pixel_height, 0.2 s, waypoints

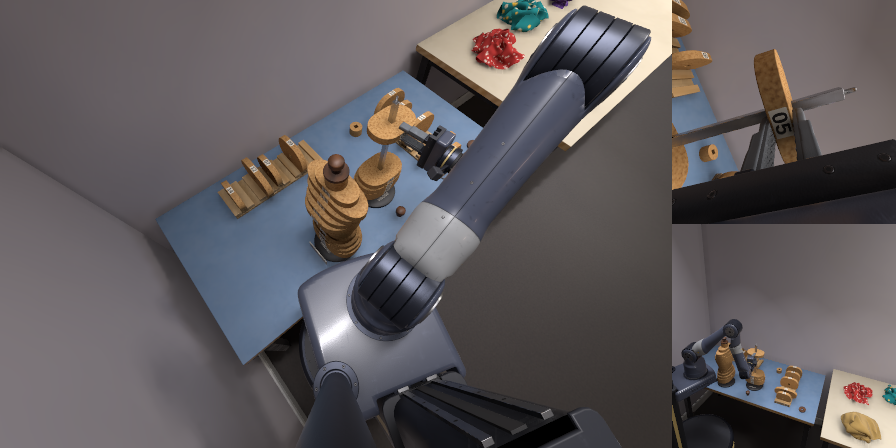R 175 545 520, -76 -2 64, 1 -100 -1, 21. Base. Camera 876, 0 91 42, 100 0 0

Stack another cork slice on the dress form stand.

R395153241499501500479 B500501500
